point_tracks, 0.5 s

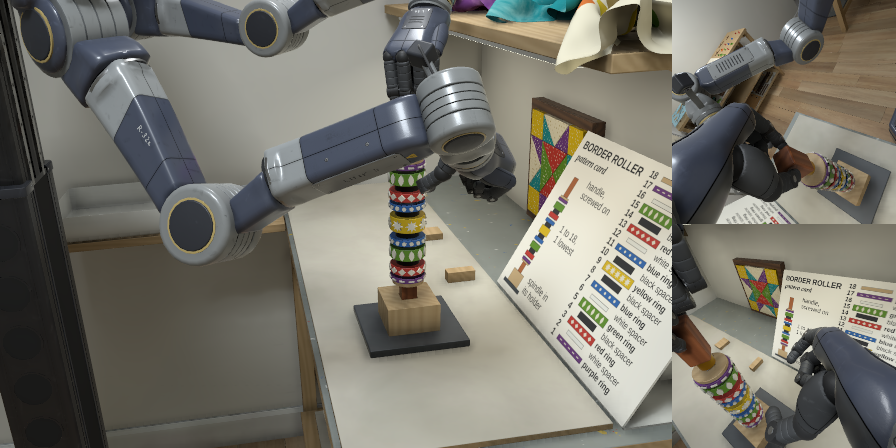R 152 -53 894, -29 45 84, 89 -21 42, 38, tips 15 10 114, 15 83 115, 6 43 74, -10 40 66, -22 39 59. L 97 -158 947, 5 93 35, 46 -34 82, 12, tips 16 -27 124, 15 -63 125, 6 -45 63, -10 -42 56, -22 -42 51. Base. Camera 544, -5 -93 -35
0: (495.6, 130.8, 0.793)
1: (432.6, 186.3, 0.882)
2: (468.4, 178.3, 0.906)
3: (0.015, 0.010, 0.114)
4: (0.015, 0.083, 0.115)
5: (0.006, 0.043, 0.074)
6: (-0.010, 0.040, 0.066)
7: (-0.022, 0.039, 0.059)
10: (403.4, 19.6, 0.905)
11: (408.9, 107.2, 0.960)
12: (400.3, 111.7, 0.934)
13: (0.016, -0.027, 0.124)
14: (0.015, -0.063, 0.125)
15: (0.006, -0.045, 0.063)
16: (-0.010, -0.042, 0.056)
17: (-0.022, -0.042, 0.051)
base: (0.000, 0.000, 0.000)

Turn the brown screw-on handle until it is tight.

0: (495.6, 130.8, 0.793)
1: (432.5, 186.4, 0.882)
2: (468.5, 178.4, 0.906)
3: (0.015, 0.011, 0.114)
7: (-0.021, 0.038, 0.059)
10: (403.0, 20.0, 0.905)
11: (401.5, 106.8, 0.968)
12: (407.0, 113.0, 0.926)
13: (0.016, -0.018, 0.125)
14: (0.015, -0.073, 0.125)
15: (0.006, -0.044, 0.066)
16: (-0.010, -0.041, 0.059)
17: (-0.021, -0.040, 0.053)
